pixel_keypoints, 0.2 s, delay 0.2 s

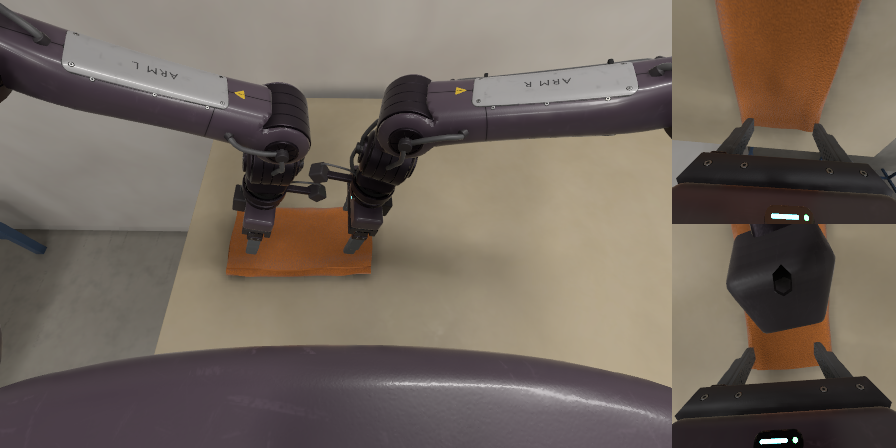R 26 6 626, -22 48 85, 0 -87 49, 84. L -158 6 627, -32 46 83, -1 87 -49, 84. Base. Head 0 60. Camera 830, 0 -49 -87

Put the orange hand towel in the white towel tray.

R531450507511536504511467505 L431451506417537502423468503 B500500500 E500500
